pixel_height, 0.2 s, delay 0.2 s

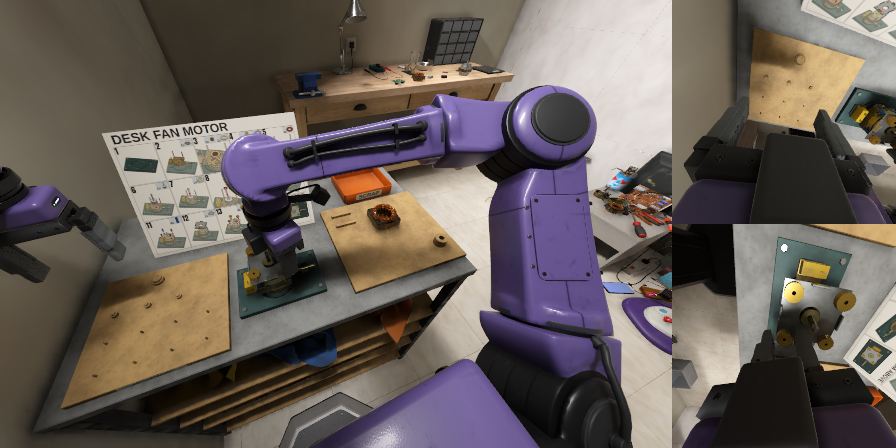R -100 365 249, 0 100 0, -65 0 76, 31. L -415 300 208, 0 100 0, 92 0 39, 94. Base. Head -23 46. Camera 478, 0 72 70, 100 0 0

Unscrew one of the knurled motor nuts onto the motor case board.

R283261113501633500500 L077260178 B500500500
